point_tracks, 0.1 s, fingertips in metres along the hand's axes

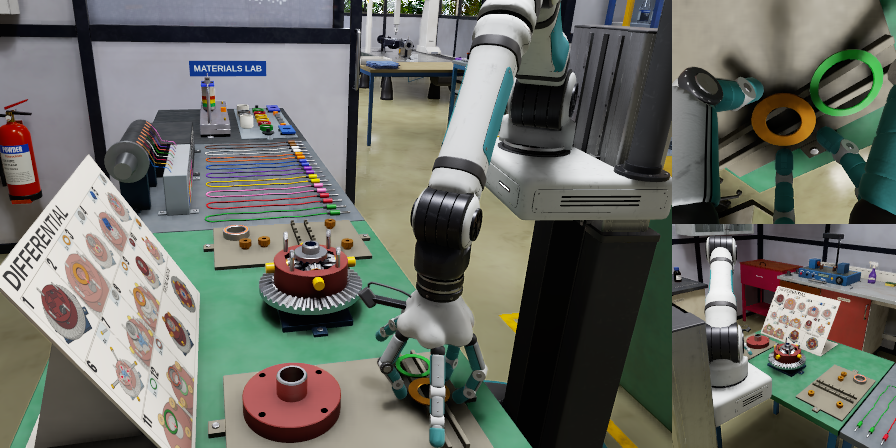R 131 227 763, -2 93 37, 98 -7 21, 65, tips 0 -41 146, 112 -36 129, 23 33 146, -23 33 147, -110 -35 132. Base. Camera 513, 2 -93 -37
0: (436.0, 310.0, 0.719)
1: (399.9, 388.1, 0.754)
2: (456.6, 380.4, 0.772)
3 thumb: (0.000, -0.041, 0.146)
4 index: (0.112, -0.036, 0.129)
5 middle: (0.023, 0.033, 0.146)
6 ring: (-0.023, 0.033, 0.147)
7 little: (-0.110, -0.035, 0.132)
base: (0.000, 0.000, 0.000)

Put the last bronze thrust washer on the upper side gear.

0: (435.7, 315.0, 0.722)
1: (399.7, 392.6, 0.758)
2: (456.2, 384.8, 0.776)
3 thumb: (0.000, -0.041, 0.147)
4 index: (0.113, -0.036, 0.129)
5 middle: (0.023, 0.033, 0.147)
6 ring: (-0.024, 0.033, 0.147)
7 little: (-0.113, -0.037, 0.128)
